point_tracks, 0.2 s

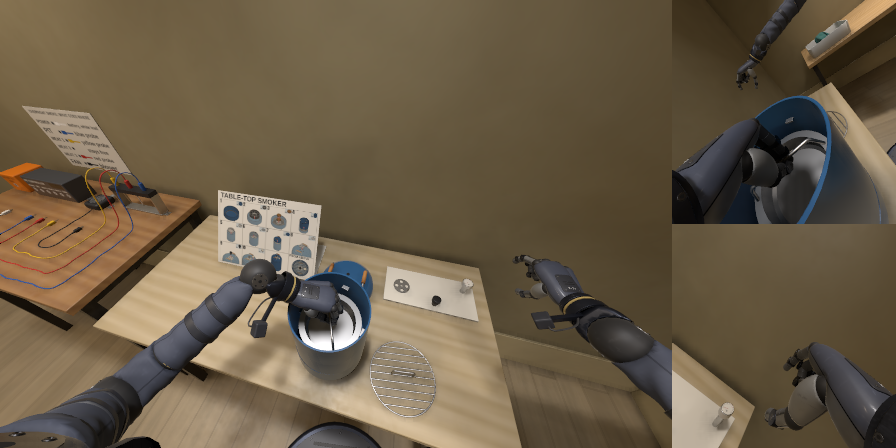R 482 137 590, 5 22 97, 8 -97 21, 42, tips 15 8 125, 15 86 125, 6 44 74, -10 40 66, -21 40 59. L -14 244 569, 26 72 64, -97 17 20, 0, tips 15 -42 124, 20 -51 125, 5 -47 124, -12 -46 121, -27 -49 109. Base. Head 6 43. Camera 761, 0 -74 -68
0: (559.9, 275.4, 0.473)
1: (518.9, 287.1, 0.584)
2: (516.6, 263.0, 0.597)
3: (0.015, 0.008, 0.125)
4: (0.015, 0.086, 0.125)
5: (0.006, 0.044, 0.074)
6: (-0.010, 0.040, 0.066)
7: (-0.021, 0.040, 0.059)
10: (314.7, 294.7, 0.491)
11: (325.9, 319.3, 0.571)
12: (333.5, 318.7, 0.567)
13: (0.015, -0.042, 0.124)
14: (0.020, -0.051, 0.125)
15: (0.005, -0.047, 0.124)
16: (-0.012, -0.046, 0.121)
17: (-0.027, -0.049, 0.109)
base: (0.000, 0.000, 0.000)
head: (0.101, 0.744)

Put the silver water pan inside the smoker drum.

0: (559.9, 275.4, 0.473)
1: (519.0, 287.1, 0.583)
2: (516.7, 263.0, 0.597)
3: (0.015, 0.007, 0.125)
10: (315.2, 298.9, 0.502)
11: (326.1, 322.4, 0.581)
12: (333.5, 321.8, 0.577)
13: (0.016, -0.054, 0.119)
14: (0.020, -0.043, 0.122)
15: (0.004, -0.045, 0.122)
16: (-0.012, -0.045, 0.121)
